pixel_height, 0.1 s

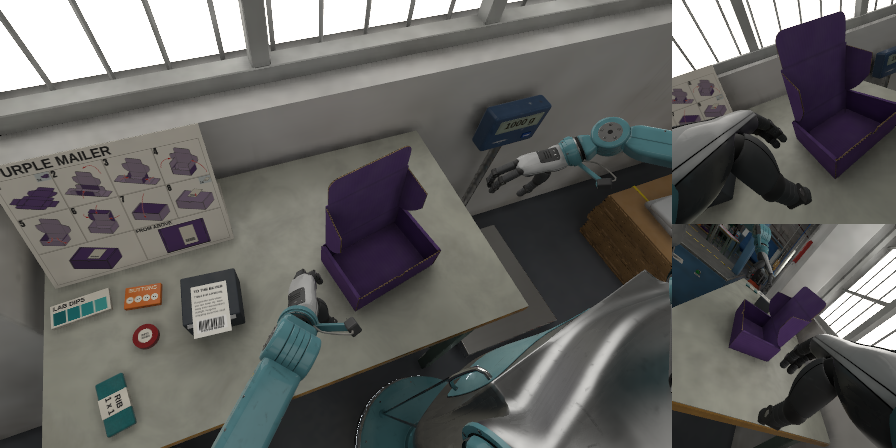R 444 722 550, -26 97 -1, -96 -26 -4, 66, tips 15 6 125, 21 87 126, 4 87 125. L 11 729 266, 39 91 16, 38 0 -92, 74, tips 15 -2 124, 21 -91 125, 4 -92 125. Base. Camera 881, 4 85 52, 100 -5 0

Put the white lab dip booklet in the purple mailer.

R506189159500500500500t500500500i500500500m500501500 L322301152500500500501t500500500i500501500m500500500 B500549450
